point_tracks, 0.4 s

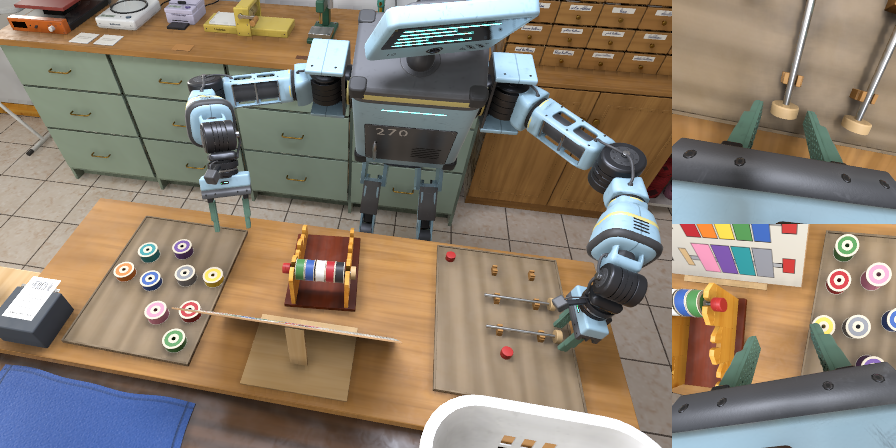R -247 1 1051, 9 95 29, -98 13 -13, 62. L 524 257 1018, -16 66 73, 18 -71 68, 50. Base. Camera 955, 0 -68 -73
0: (223.7, 174.1, 1.016)
1: (248.9, 221.4, 1.056)
2: (214.2, 225.8, 1.046)
10: (591.9, 307.2, 0.930)
11: (558.7, 320.9, 1.042)
12: (564.0, 347.8, 0.995)
base: (0.000, 0.000, 0.000)

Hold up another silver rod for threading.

0: (223.7, 174.1, 1.016)
1: (248.9, 221.4, 1.056)
2: (214.2, 225.7, 1.046)
10: (590.5, 308.9, 0.935)
11: (557.6, 322.4, 1.047)
12: (562.8, 349.2, 1.000)
